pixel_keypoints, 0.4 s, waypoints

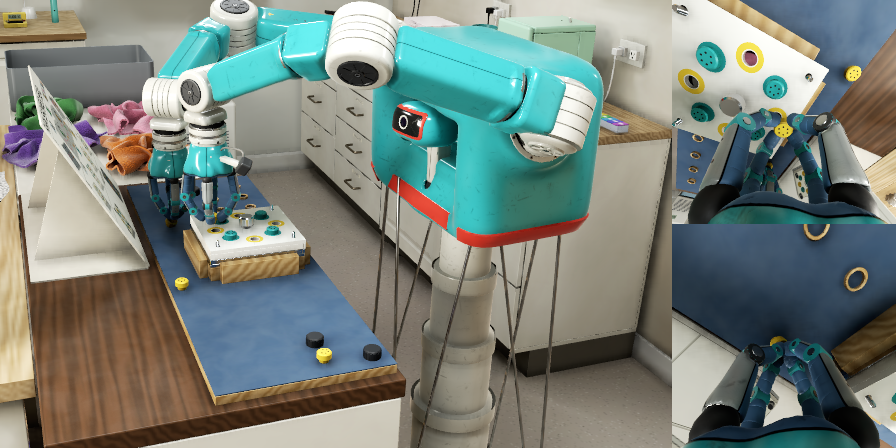R -297 -22 1607, -2 92 39, 30 38 -87, 0, tips 0 -5 123, 5 0 122, 0 5 123, -5 0 124. L -206 -16 1456, -2 92 39, 2 39 -92, 15, tips 0 14 122, 15 0 122, 0 -15 122, -14 0 122. Base. Camera 656, 3 -92 -39

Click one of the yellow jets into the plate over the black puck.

R331387502t500531472i460500455m500458452r542500451 L375373503375479508379473498t500489494i484500492m500516492r515500492 B500500500
